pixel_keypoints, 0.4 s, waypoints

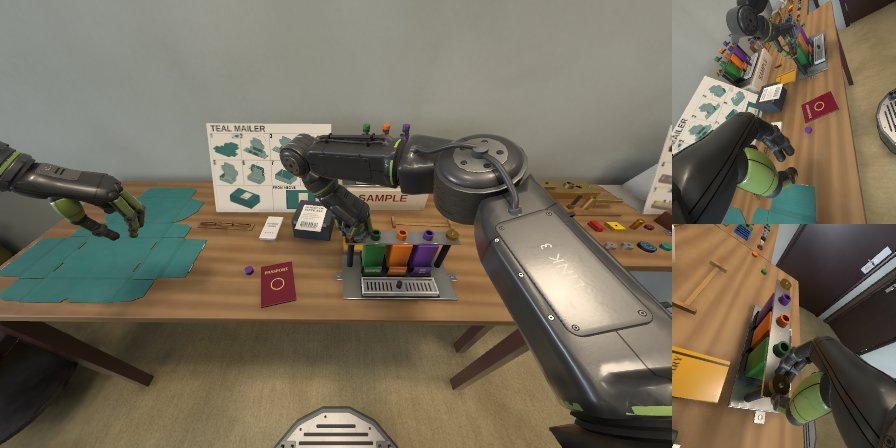R 37 22 554, 0 73 69, 95 21 -23, 20, tips 14 30 123, 23 66 125, 6 64 125, -10 43 56, -22 41 51. L -397 14 415, 0 73 68, -88 32 -34, 14, tips 15 -32 124, 23 -61 126, 7 -61 125, -10 -40 66, -21 -39 59. Base. Head 0 43. Camera 531, 0 -73 -68

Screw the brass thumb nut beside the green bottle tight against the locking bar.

R517447492504508483524507503t499495500i499506500m500506500r500500500l501498501 L234423501274514499300504503t500500500i500499500m500499499r500500500l500500500 B500500500 E500500
